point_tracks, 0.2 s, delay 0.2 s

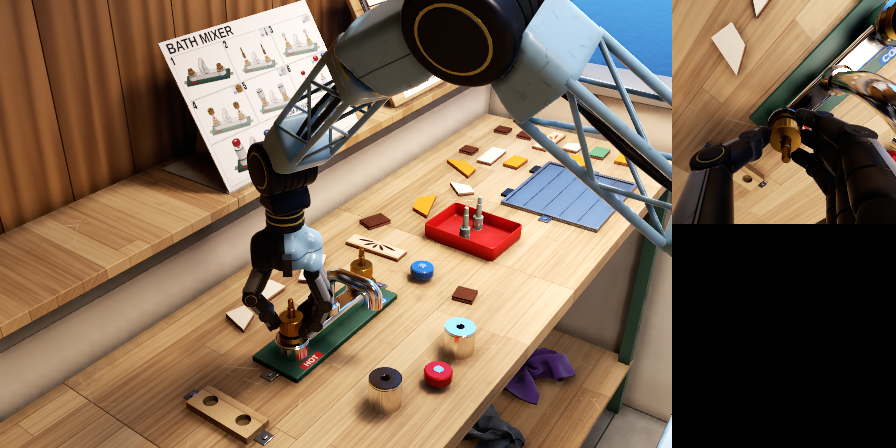R -76 154 1226, 1 87 48, 100 -5 6, 35, tips 0 -28 176, 30 22 176, 0 30 178, -30 22 176. Camera 820, -2 -87 -49
0: (286.0, 254.1, 1.168)
1: (272.5, 316.9, 1.224)
2: (305.5, 315.1, 1.228)
3: (0.000, -0.028, 0.176)
4: (0.030, 0.022, 0.176)
5: (0.000, 0.030, 0.178)
6: (-0.030, 0.022, 0.176)

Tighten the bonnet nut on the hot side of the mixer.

0: (287.0, 254.2, 1.168)
1: (281.6, 311.4, 1.238)
2: (299.2, 320.7, 1.215)
3: (0.000, -0.025, 0.175)
5: (0.000, 0.027, 0.177)
